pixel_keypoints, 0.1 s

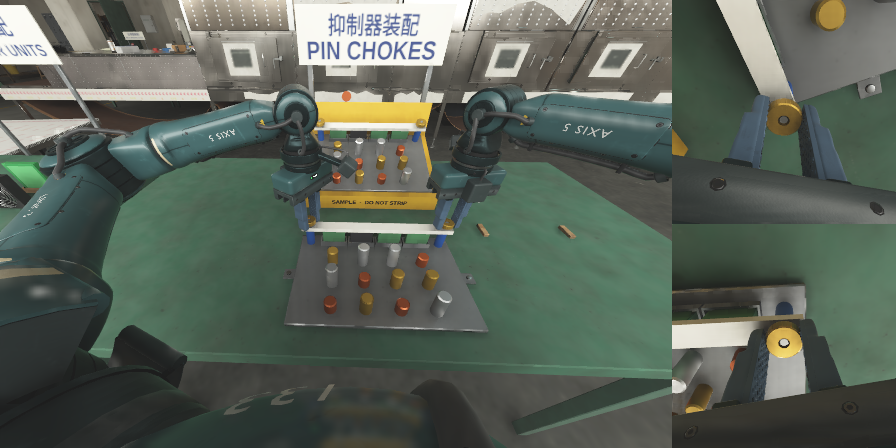R 228 -5 458, 0 77 64, 99 -9 11, 27. L -56 -9 466, 2 77 63, -59 52 -62, 25. Base. Head 23 40. Camera 1217, 0 -77 -64

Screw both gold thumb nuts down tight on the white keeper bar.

R632414497605494509615497487 L466412499467494525476489479 B500500500
